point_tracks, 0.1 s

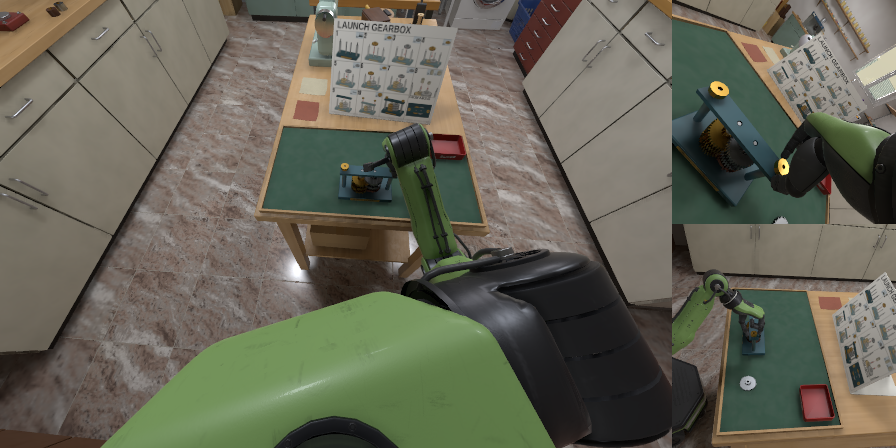R 167 -162 654, 27 41 87, -8 -89 44, 15, tips 15 26 124, 15 68 125, 7 44 66, -10 40 58. Base. Camera 639, 0 -45 -89
0: (389.9, 136.9, 0.549)
1: (393.3, 172.1, 0.646)
2: (390.9, 162.7, 0.662)
3: (0.015, 0.026, 0.124)
4: (0.015, 0.068, 0.125)
5: (0.007, 0.044, 0.066)
6: (-0.010, 0.040, 0.058)
base: (0.000, 0.000, 0.000)

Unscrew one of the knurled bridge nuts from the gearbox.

0: (403.1, 135.2, 0.545)
1: (391.1, 172.1, 0.646)
2: (394.0, 162.1, 0.661)
3: (0.015, 0.024, 0.124)
4: (0.015, 0.069, 0.125)
5: (0.006, 0.044, 0.071)
6: (-0.010, 0.040, 0.064)
